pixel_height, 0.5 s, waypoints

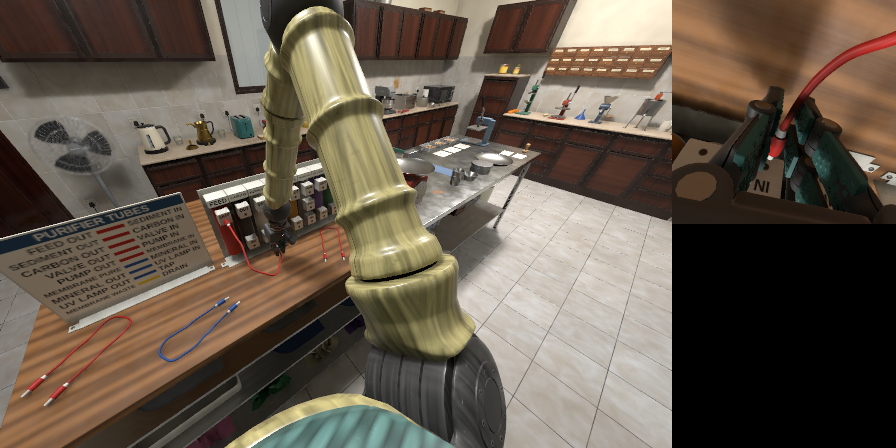R -229 600 654, -19 95 24, -79 0 -61, 13. Base. Head -54 36. Camera 676, 0 59 80, 100 0 0

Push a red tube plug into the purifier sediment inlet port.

R275245074500500500487 B500500500
